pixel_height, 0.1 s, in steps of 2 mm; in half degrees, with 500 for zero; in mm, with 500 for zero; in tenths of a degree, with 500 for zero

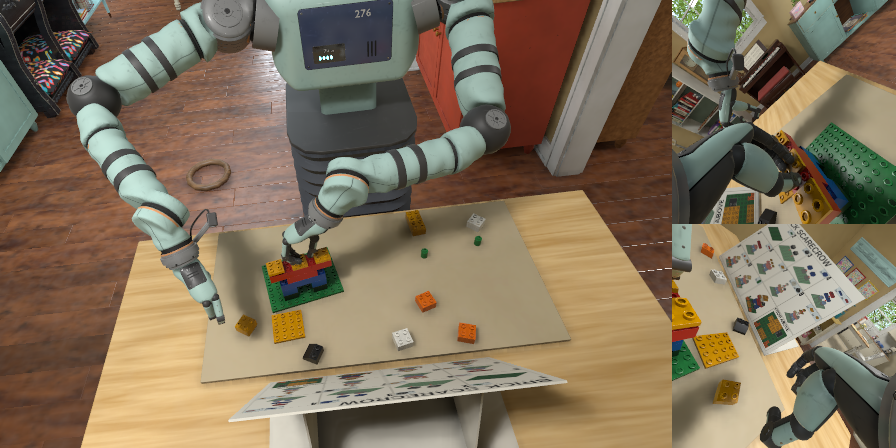R -279 698 424, 0 100 0, 50 0 -87, 28, tips 12 11 90, 13 67 91, 5 37 62. L -118 685 532, -1 100 0, 96 1 30, 12, tips 13 -27 105, 17 -51 105, 3 -51 104. Base. Camera 1594, -6 75 66, 100 8 0

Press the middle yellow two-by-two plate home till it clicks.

R215308448500500500501t500500500i500500500m500500500 L303255453500500499501t500500500i500499500m500498502 B500500500
